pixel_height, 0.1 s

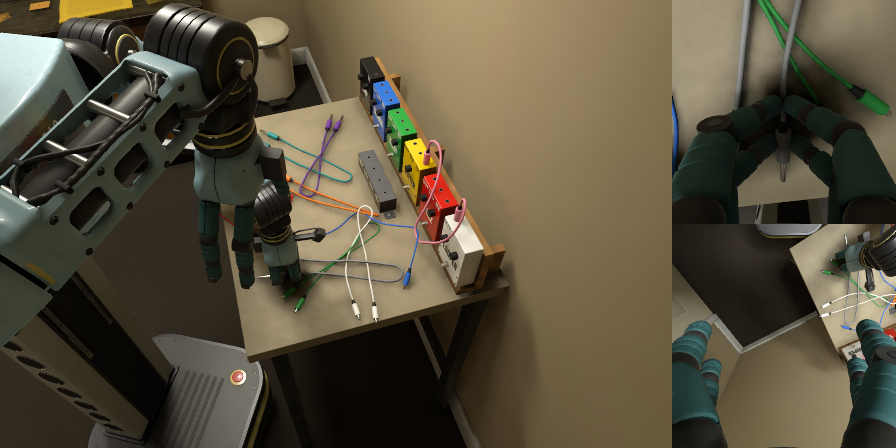R -116 443 353, 0 100 0, 23 0 97, 112, tips 19 -66 131, 19 66 131, -19 66 131, -19 -66 131. L -136 872 570, 5 100 0, 10 0 -100, 0, tips 19 7 132, 19 -9 132, -19 -13 130, -19 12 130. Base. Camera 888, -3 78 62, 100 4 0

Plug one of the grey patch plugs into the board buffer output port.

R250225445 L287267033500506497500t500482491i500526486m500520491r500480490 B500500500
